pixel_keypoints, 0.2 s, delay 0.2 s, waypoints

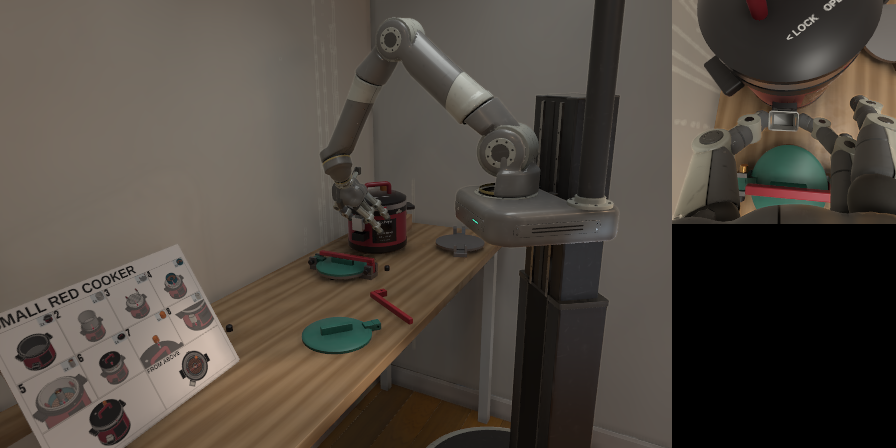R 75 -23 1690, 27 62 74, 86 19 -47, 35, tips 0 -31 176, 30 95 177, 0 27 178, -30 95 177. Base. Camera 607, -5 -96 -28

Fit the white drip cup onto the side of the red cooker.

R513460503517491503527494507t500508498i500501500m500488496r500500500 B500500500
